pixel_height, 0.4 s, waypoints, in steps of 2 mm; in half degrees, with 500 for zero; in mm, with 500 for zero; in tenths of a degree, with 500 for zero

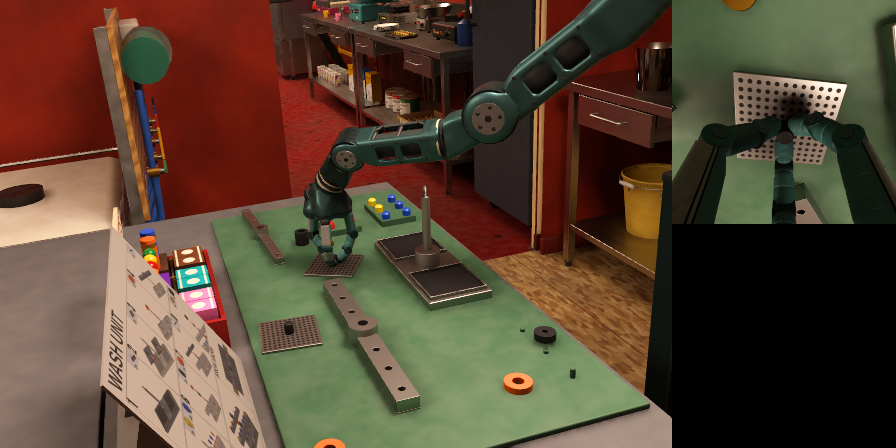R -55 575 1282, 1 100 0, 78 -1 -63, 9, tips 0 -12 152, 12 7 152, -12 7 152. Base. Camera 1487, -3 37 93, 100 9 0

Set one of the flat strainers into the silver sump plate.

R331242471500500500501t500521488i475485481m525485481 B500500500
